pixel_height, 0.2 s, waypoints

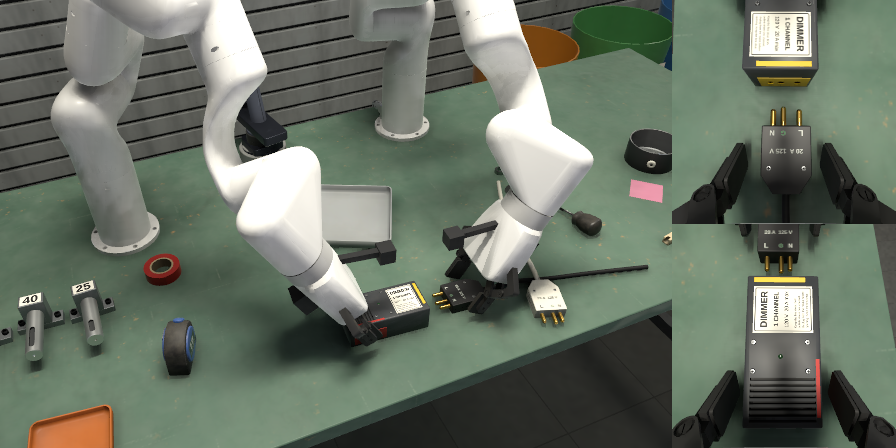R 17 737 658, 47 87 14, 30 -1 -95, 89. L 196 745 719, -47 87 -15, -31 0 95, 75. Camera 774, -2 64 77, 100 3 0

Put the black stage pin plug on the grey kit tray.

R359313037 L468285031
